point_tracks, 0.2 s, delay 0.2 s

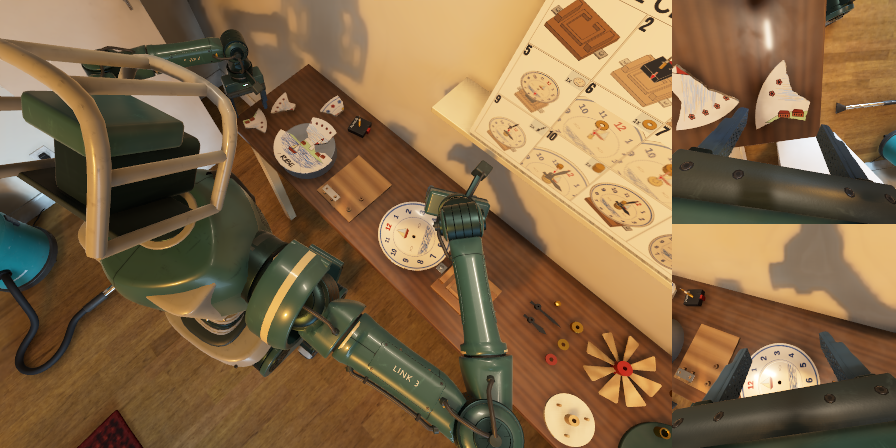R 256 -62 762, 24 -29 93, 95 25 -17, 83. L -267 -359 1076, -2 47 88, -90 38 -23, 84. Base. Camera 906, -6 -37 -93
0: (455.9, 208.4, 0.650)
1: (427.8, 189.4, 0.770)
2: (475.0, 200.4, 0.753)
10: (240.6, 74.5, 0.970)
11: (233.0, 112.6, 1.064)
12: (264.9, 102.4, 1.088)
base: (0.000, 0.000, 0.000)

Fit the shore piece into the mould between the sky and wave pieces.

0: (456.0, 208.4, 0.651)
1: (428.0, 189.4, 0.770)
2: (475.1, 200.4, 0.753)
10: (241.7, 77.6, 0.978)
11: (234.0, 115.0, 1.072)
12: (265.6, 104.7, 1.095)
